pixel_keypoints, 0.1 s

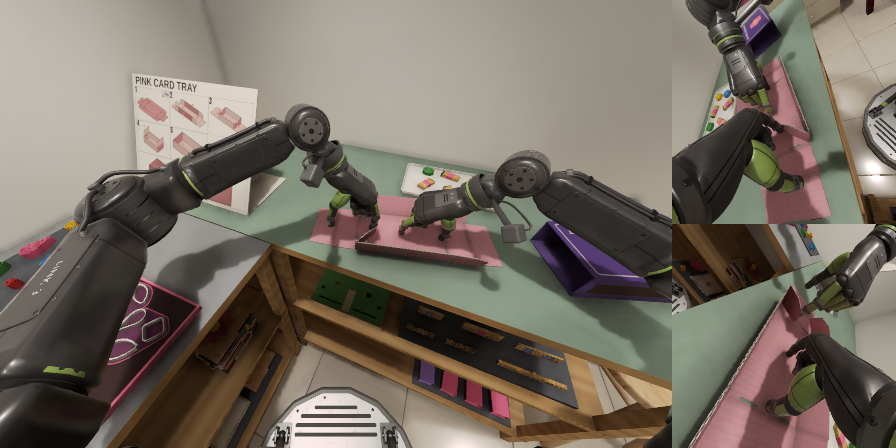R 204 25 529, 6 55 84, -98 -13 15, 52, tips 13 2 124, 12 94 124, 6 44 73, -10 41 65, -21 39 59. L 36 -1 497, -10 71 70, -99 -8 -6, 52, tips 15 -1 124, 15 -92 125, 6 -43 74, -10 -40 66, -21 -39 60. Base. Head 0 45. Camera 1206, 0 -71 -70

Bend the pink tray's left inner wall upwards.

R597477533602526519567520526t502499500i503498501m500500500r500500500l500500500 L519411490495481492524485491t500499500i501501500m500500500r500500500l500500500 B500500500
